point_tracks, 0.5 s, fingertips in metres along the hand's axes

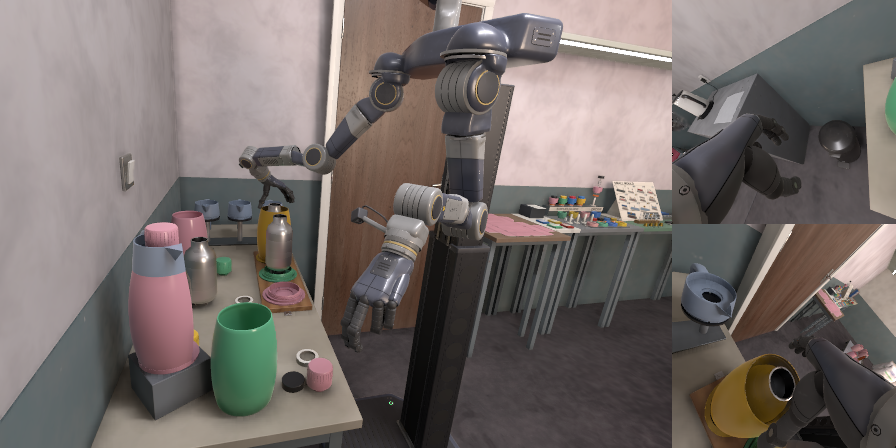R -257 -82 1511, -1 95 32, 71 -22 67, 96, tips 15 -26 115, 21 120 116, 4 120 117, -13 121 113, -27 113 96. L 50 182 605, -7 95 29, 58 -20 79, 58, tips 15 -10 124, 24 -84 125, 6 -84 125, -10 -40 66, -21 -39 59. Base. Camera 635, 8 -95 -29
0: (272.6, 175.2, 1.473)
1: (262.1, 206.1, 1.472)
2: (284.9, 201.1, 1.550)
3 thumb: (0.015, -0.026, 0.115)
4 index: (0.021, 0.120, 0.116)
5 middle: (0.004, 0.120, 0.117)
6 ring: (-0.013, 0.121, 0.113)
7 little: (-0.027, 0.113, 0.096)
10: (372.1, 265.5, 0.570)
11: (376.4, 321.6, 0.636)
12: (352.2, 341.9, 0.574)
13 thumb: (0.015, -0.010, 0.124)
14 index: (0.024, -0.084, 0.125)
15 middle: (0.006, -0.084, 0.125)
16 ring: (-0.010, -0.040, 0.066)
17 little: (-0.021, -0.039, 0.059)
base: (0.000, 0.000, 0.000)

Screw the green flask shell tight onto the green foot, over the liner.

0: (271.9, 169.5, 1.391)
1: (263.3, 202.8, 1.382)
2: (281.7, 196.4, 1.479)
3 thumb: (0.014, -0.026, 0.115)
5 middle: (0.004, 0.121, 0.117)
7 little: (-0.028, 0.117, 0.093)
10: (372.2, 265.9, 0.570)
11: (376.6, 321.9, 0.636)
12: (352.3, 342.4, 0.574)
14 index: (0.024, -0.083, 0.125)
16 ring: (-0.010, -0.041, 0.066)
17 little: (-0.021, -0.039, 0.060)
